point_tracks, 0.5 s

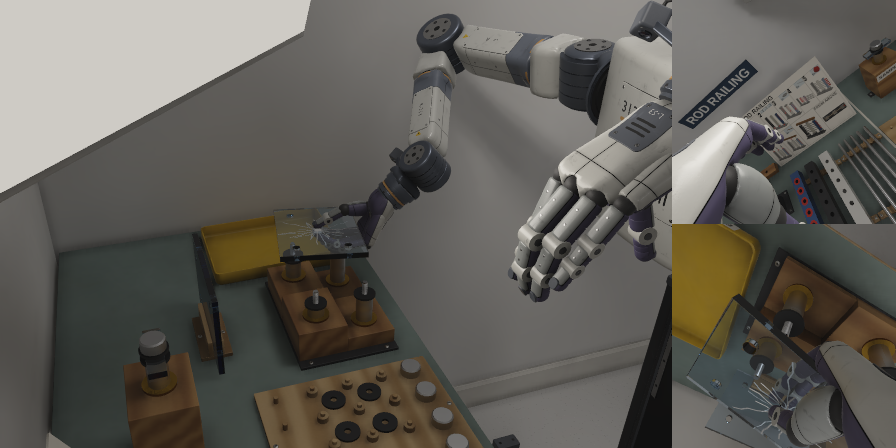R -29 9 1241, -99 13 -9, 8 87 48, 4, tips 16 39 123, 22 59 126, 3 57 126, -13 57 121, -28 56 109. L 207 29 560, 0 87 50, 96 -15 26, 96, tips 15 12 123, 21 -106 124, 4 -106 125, -13 -107 122, -28 -104 102. Base. Camera 1596, 0 -87 -50
0: (383.4, 219.1, 1.252)
1: (318.6, 222.1, 1.235)
2: (319.8, 233.6, 1.247)
3: (0.016, 0.039, 0.123)
4: (0.022, 0.059, 0.126)
5: (0.003, 0.057, 0.126)
6: (-0.013, 0.057, 0.121)
7: (-0.028, 0.056, 0.109)
10: (615.6, 121.9, 0.499)
11: (643.6, 247.5, 0.575)
12: (522.9, 269.8, 0.545)
13: (0.015, 0.012, 0.123)
14: (0.021, -0.106, 0.124)
15: (0.004, -0.106, 0.125)
16: (-0.013, -0.107, 0.122)
17: (-0.028, -0.104, 0.102)
base: (0.000, 0.000, 0.000)

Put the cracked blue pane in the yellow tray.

0: (355.9, 196.3, 1.254)
1: (297.4, 198.3, 1.301)
2: (300.3, 207.7, 1.309)
3: (0.014, 0.055, 0.117)
4: (0.021, 0.044, 0.120)
5: (0.004, 0.047, 0.121)
6: (-0.013, 0.055, 0.121)
7: (-0.027, 0.054, 0.109)
10: (617.2, 121.5, 0.499)
11: (644.9, 247.3, 0.574)
12: (524.1, 269.4, 0.545)
